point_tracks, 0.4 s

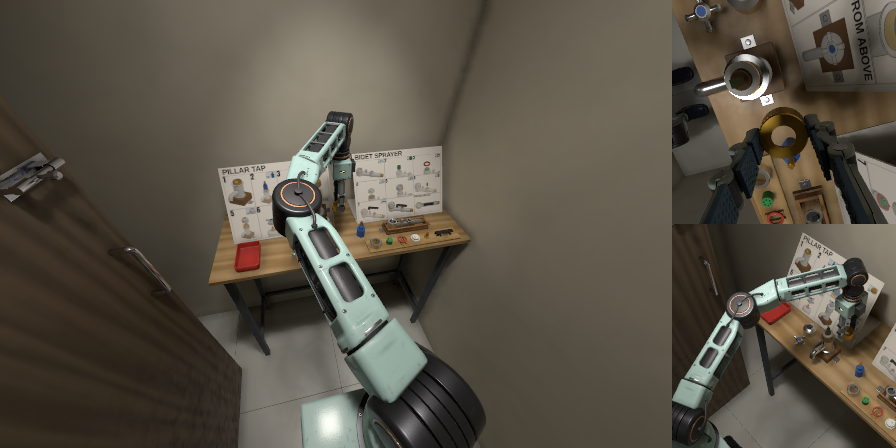R 12 -80 838, 0 75 66, -19 -65 74, 47. Base. Camera 672, 0 -75 -67
0: (338.4, 172.7, 0.759)
1: (340.0, 206.9, 0.813)
2: (336.3, 196.6, 0.863)
base: (0.000, 0.000, 0.000)

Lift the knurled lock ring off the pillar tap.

0: (344.4, 177.5, 0.789)
1: (343.1, 209.4, 0.847)
2: (344.1, 200.4, 0.890)
